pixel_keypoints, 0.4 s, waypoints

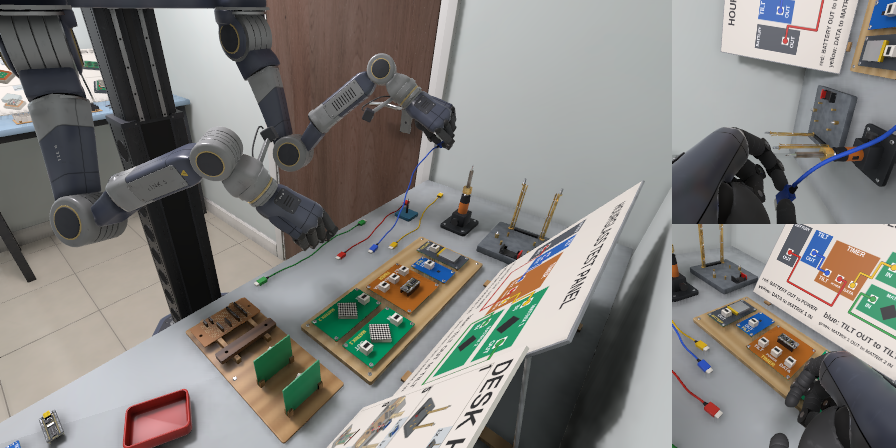R -47 26 688, 14 59 79, 92 22 -33, 14, tips 17 26 107, 17 68 107, 6 43 74, -10 40 66, -22 39 60. L 269 -195 875, 56 53 64, -48 -42 77, 2, tips 18 -35 106, 20 -58 108, 6 -45 62, -10 -43 56, -22 -42 51. Base. Camera 491, 1 -85 -53

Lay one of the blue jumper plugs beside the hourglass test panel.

R461458500468515498482520501t501500499m500500500r500500500l500500500 L562290388591343386595345391t503480488i502519488m500501500r500500500l501501500 B500500500
